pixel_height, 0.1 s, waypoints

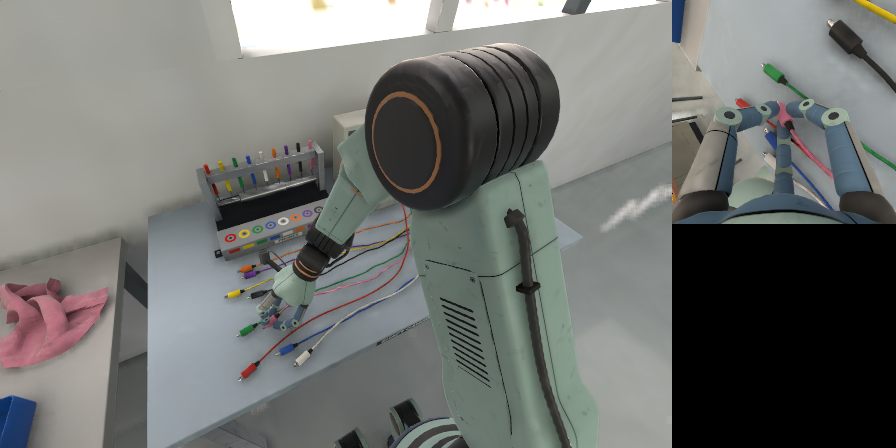R -143 594 266, -52 79 -32, 67 62 42, 11, tips 0 -15 145, 11 5 145, -12 7 145. Base. Camera 631, 0 73 69, 100 0 0

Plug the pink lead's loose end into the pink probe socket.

R280291075512497483489t500511495i486492490m516491491 B500500500
